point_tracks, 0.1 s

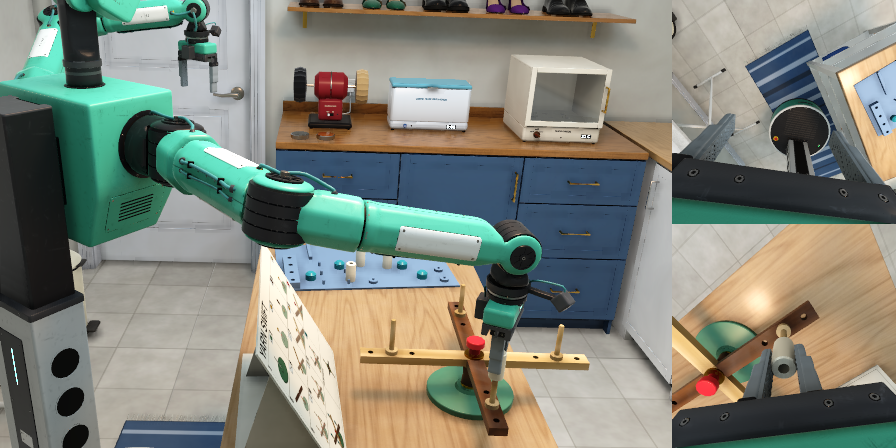R 270 229 1179, -4 93 37, -42 32 -85, 25. L -392 -397 2012, -4 93 37, 80 25 -55, 110. Base. Camera 818, 4 -93 -37
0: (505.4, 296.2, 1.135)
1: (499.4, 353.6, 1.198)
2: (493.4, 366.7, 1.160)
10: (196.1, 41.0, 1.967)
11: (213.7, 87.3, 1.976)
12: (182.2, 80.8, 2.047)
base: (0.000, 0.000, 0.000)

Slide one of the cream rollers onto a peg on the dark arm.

0: (502.6, 313.0, 1.147)
1: (495.2, 372.5, 1.200)
2: (492.4, 378.8, 1.182)
